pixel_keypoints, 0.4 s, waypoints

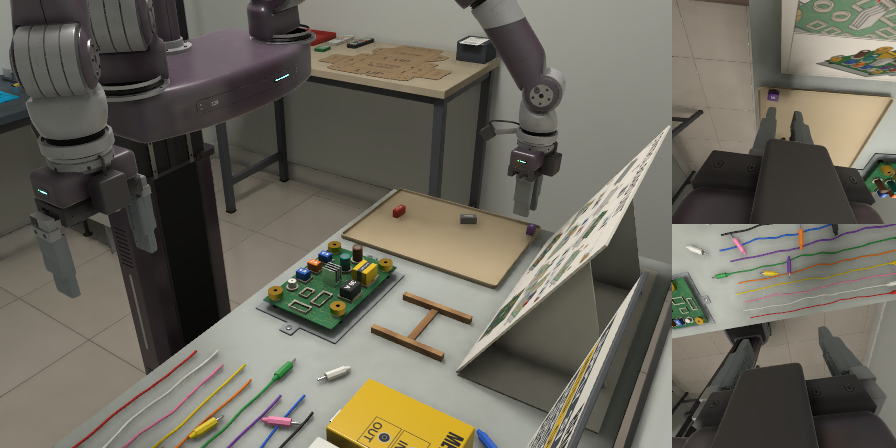R -255 41 669, 2 86 50, -57 43 -71, 94. L 357 -34 1125, 2 87 50, -65 39 -65, 23. Base. Camera 606, -2 -87 -50

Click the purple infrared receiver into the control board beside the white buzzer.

R248408500312522500227592499 L704390513691484512700471512 B501500500
